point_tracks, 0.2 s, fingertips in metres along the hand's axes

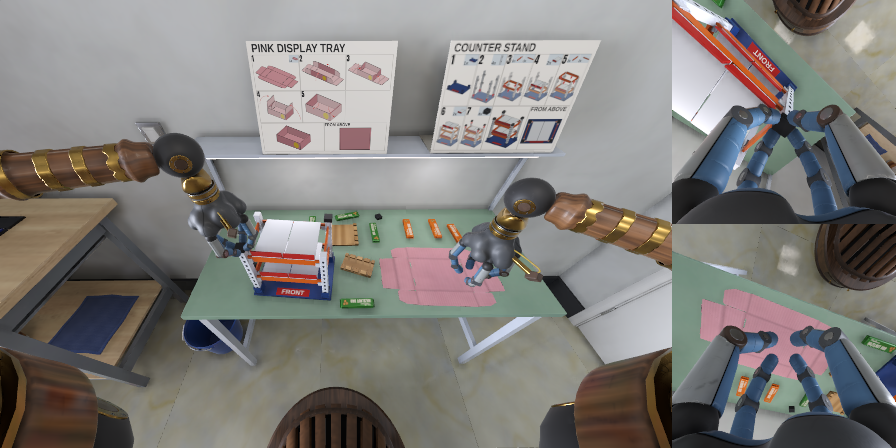R 398 142 665, 0 70 72, -91 -30 29, 32, tips 0 -26 179, 26 0 179, 0 26 179, -26 0 179. L -275 61 634, 8 68 73, -7 73 -68, 22, tips 0 20 178, 21 1 179, 1 -21 179, -20 0 177. Base. Head 0 46. Camera 763, 0 -70 -72
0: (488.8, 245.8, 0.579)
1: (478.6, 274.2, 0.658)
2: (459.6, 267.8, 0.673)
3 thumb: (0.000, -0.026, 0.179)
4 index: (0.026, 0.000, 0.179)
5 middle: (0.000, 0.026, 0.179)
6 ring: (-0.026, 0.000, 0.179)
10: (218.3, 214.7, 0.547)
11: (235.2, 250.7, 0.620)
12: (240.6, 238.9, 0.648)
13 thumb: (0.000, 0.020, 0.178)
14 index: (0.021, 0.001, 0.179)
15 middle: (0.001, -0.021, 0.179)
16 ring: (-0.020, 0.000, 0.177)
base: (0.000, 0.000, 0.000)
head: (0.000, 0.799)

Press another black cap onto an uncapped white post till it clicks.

0: (489.0, 245.7, 0.579)
1: (478.7, 274.1, 0.657)
2: (459.7, 267.8, 0.673)
6 ring: (-0.025, 0.000, 0.179)
10: (216.2, 210.3, 0.537)
11: (234.7, 245.1, 0.615)
12: (238.2, 237.6, 0.633)
13 thumb: (0.000, 0.009, 0.172)
14 index: (0.004, -0.001, 0.170)
15 middle: (-0.003, -0.003, 0.169)
16 ring: (-0.006, 0.002, 0.170)
